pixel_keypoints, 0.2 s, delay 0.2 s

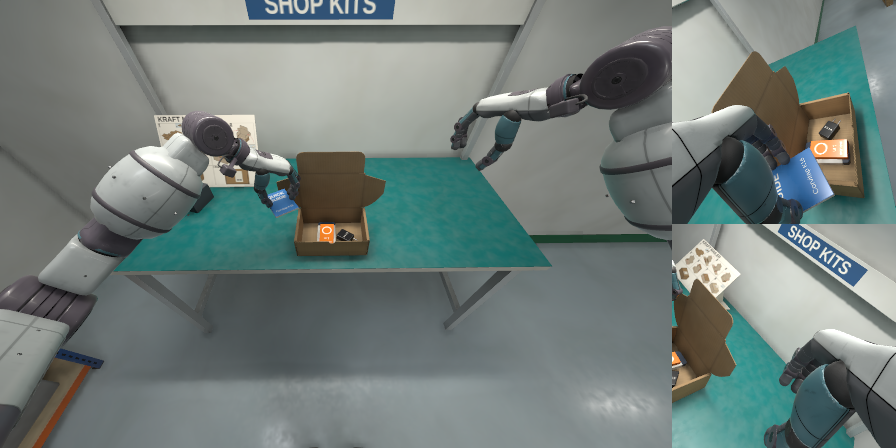R 327 -175 543, -7 55 84, -43 -77 47, 58, tips 22 18 154, 29 97 155, 6 97 155. L -168 -81 677, -1 66 75, -84 41 -37, 52, tips 22 -21 153, 30 -91 154, 6 -95 154. Base. Head 0 48. Camera 1456, 0 -67 -74

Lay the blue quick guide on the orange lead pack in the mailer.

R667318501643406504623378497t500500500i500500500m500500500 L473418523467469532485464509t500493499i500503499m500504499 B500500500 E500499
